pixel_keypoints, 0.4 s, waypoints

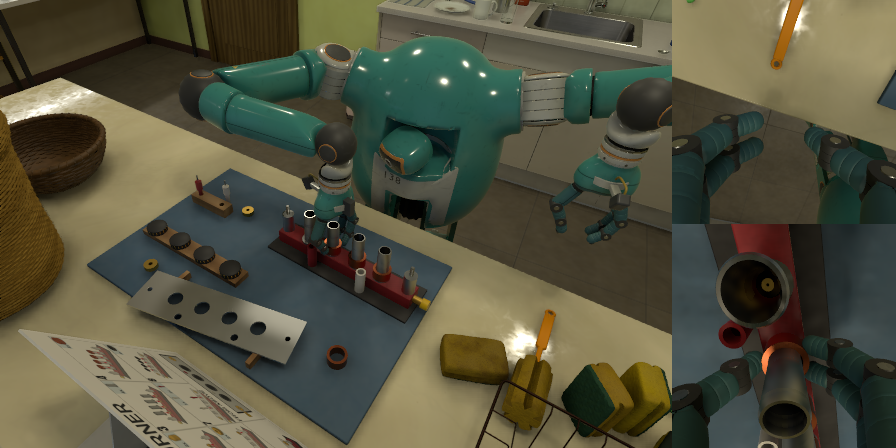R -7 38 868, -3 74 67, 67 -48 56, 29, tips 0 -24 145, 12 22 147, -12 22 146. L 426 8 739, -3 74 67, -96 -21 19, 32, tips 0 25 145, 12 -24 147, -12 -24 147. Base. Camera 683, 2 -74 -67

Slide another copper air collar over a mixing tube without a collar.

R498458499486537496505515503t500494500i500505500m500505500 L770422500722501500757511499t500500500i500500500m500500500 B500500500
